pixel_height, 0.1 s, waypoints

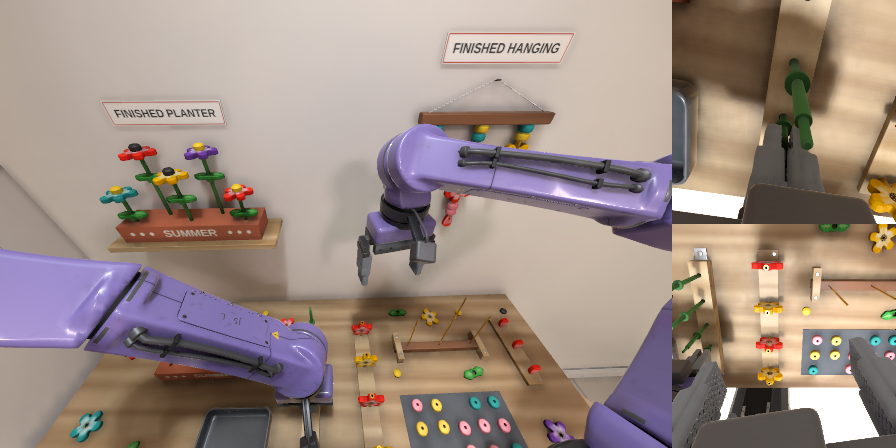R 100 320 279, 0 100 0, 97 0 23, 94. L -53 560 142, 0 100 0, 100 0 3, 6. Base. Camera 643, 0 60 80, 100 0 0

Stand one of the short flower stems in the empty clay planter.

R389270324 L308401084500499500494 B500500500
